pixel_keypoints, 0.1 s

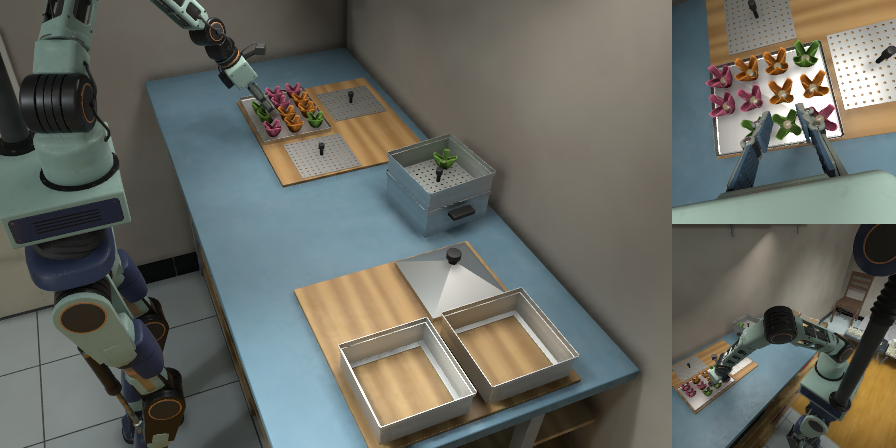R -185 -321 1765, 45 52 73, 42 59 -69, 43. Base. Camera 1822, 0 -76 -65

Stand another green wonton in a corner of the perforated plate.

R409266487429304486437318489 B500500500
